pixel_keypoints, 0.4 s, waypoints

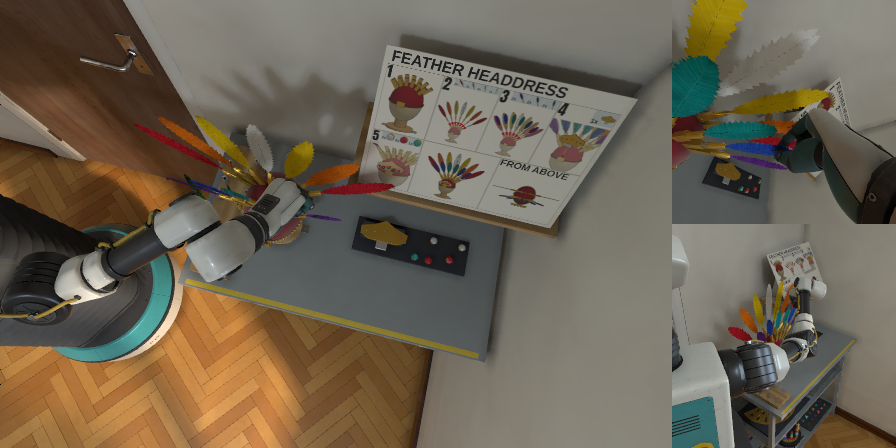R -66 -33 820, 46 14 88, 33 -94 -3, 0, tips 16 41 124, 18 54 125, 7 45 63, -10 43 56, -22 42 51. Base. Camera 1171, 1 -28 -96

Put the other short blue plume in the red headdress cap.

R426456512462482510465467510t502511496i501489496m500500500r501499500l501499501 B500500500
